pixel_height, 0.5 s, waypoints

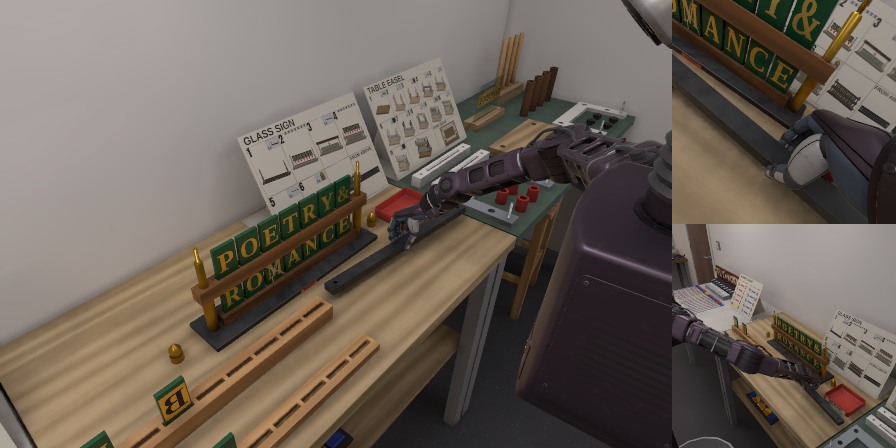R 149 698 905, -15 97 -18, -78 -1 62, 23, tips 15 19 104, 17 55 105, 2 53 105, -11 51 102, -23 50 92. Base. Camera 729, -1 58 82, 100 1 0

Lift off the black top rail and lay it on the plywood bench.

R399247013500500500485t503549469i499470485m503485492r502493498l500499500 B500500500
